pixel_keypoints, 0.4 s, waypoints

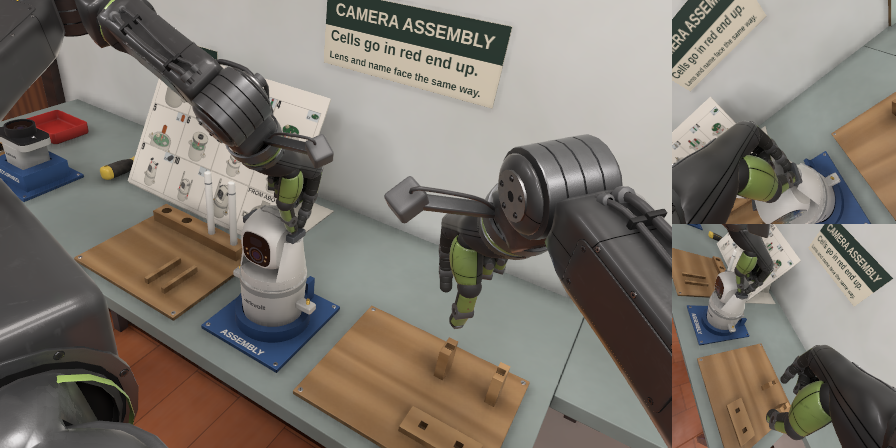R 124 78 570, -7 83 55, -3 -55 83, 24, tips 15 20 125, 15 74 126, 6 44 74, -10 41 66, -21 39 59. L -55 -3 745, -7 83 56, -53 44 -72, 0, tips 15 -38 124, 16 -56 125, 6 -43 74, -10 -40 66, -21 -39 59. Base. Camera 608, 7 -83 -55

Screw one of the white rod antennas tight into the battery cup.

R638464501620631498610586504t500500500i500500500m500500500r500500500l500500500 L460337482450468476464453490t500511500i499489500m500500501r500500501l500500500 B500500500
